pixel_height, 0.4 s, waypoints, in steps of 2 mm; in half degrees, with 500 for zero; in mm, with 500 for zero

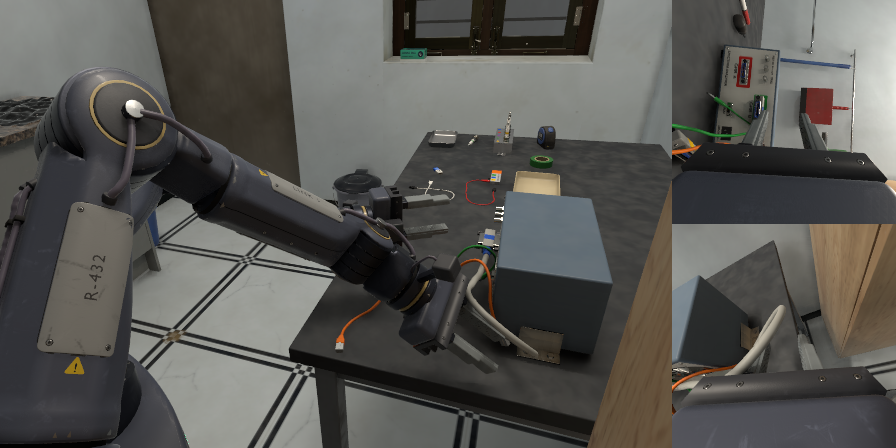R 181 443 456, 76 63 -18, -44 30 -85, 40. L 160 365 699, 99 -1 14, -1 -100 0, 45. Camera 1320, -3 47 88, 100 5 0

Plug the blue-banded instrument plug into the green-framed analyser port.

R434332445500500500500 L437209482500500500500
